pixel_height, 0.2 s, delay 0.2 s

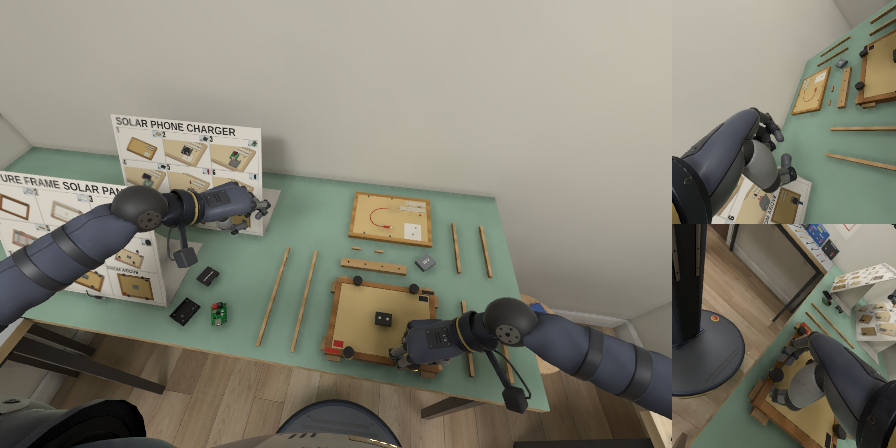R 166 633 137, 0 100 1, -100 0 -1, 42, tips 15 19 124, 24 76 125, 6 76 125, -10 41 65, -21 39 59. L -184 488 390, 12 94 32, -83 27 -49, 10, tips 18 -29 106, 18 -65 107, 7 -43 74, -10 -40 66, -21 -39 59. Base. Camera 677, 0 79 62, 100 0 0

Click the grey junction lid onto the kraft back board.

R420341070515514505504t500498500i500502500m500502500r500499501l501500500 L252221190500500500499t500501500i500500500m500499499r500499499l500500500 B500500500
